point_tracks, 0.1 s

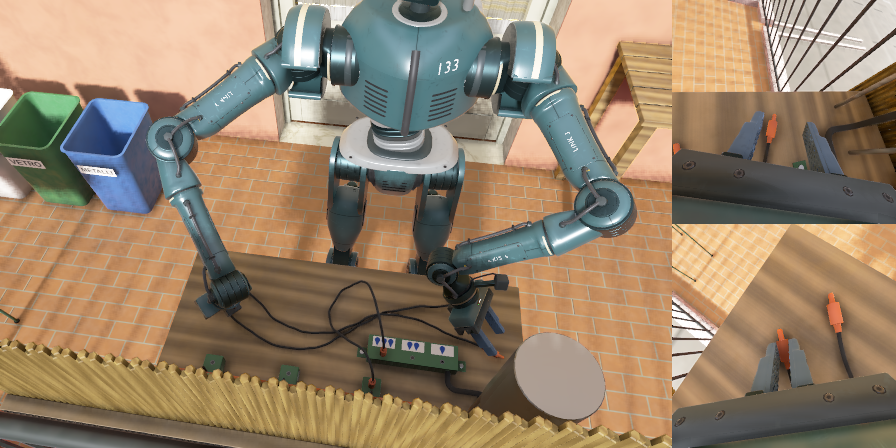R -271 176 1120, -32 24 92, 77 -50 40, 13. L 332 242 1018, 58 76 30, -47 61 -64, 50. Base. Camera 1043, 0 -58 -82
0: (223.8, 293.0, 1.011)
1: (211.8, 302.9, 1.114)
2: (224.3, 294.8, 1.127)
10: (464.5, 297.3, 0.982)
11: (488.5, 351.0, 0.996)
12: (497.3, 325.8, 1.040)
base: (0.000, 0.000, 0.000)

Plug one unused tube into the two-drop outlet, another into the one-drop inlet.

0: (220.7, 293.4, 1.016)
1: (210.2, 305.8, 1.119)
2: (227.2, 294.2, 1.136)
10: (460.6, 302.2, 0.985)
11: (486.5, 352.8, 1.005)
12: (496.6, 325.9, 1.043)
